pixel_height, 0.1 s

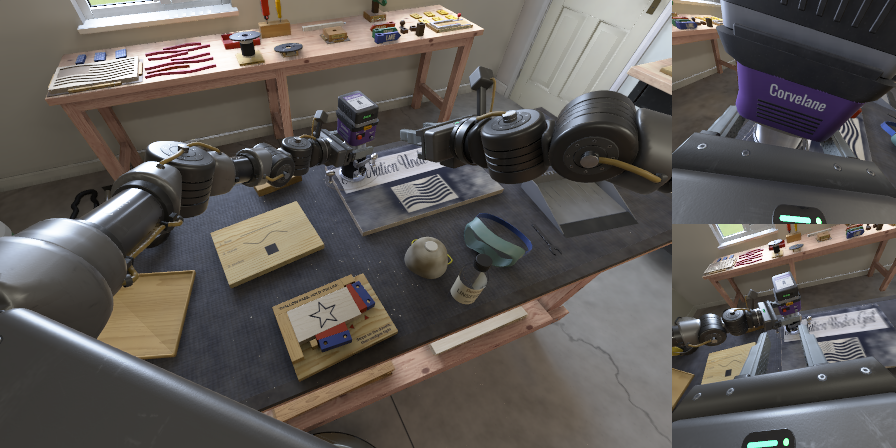R 152 340 509, -38 44 81, 91 0 42, 40. L 57 531 745, 74 25 63, 64 2 -77, 88. Base. Head 20 50. Camera 669, 0 77 64, 100 0 0

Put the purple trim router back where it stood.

R417131329500500500533 L355143134499500500512 B500500500
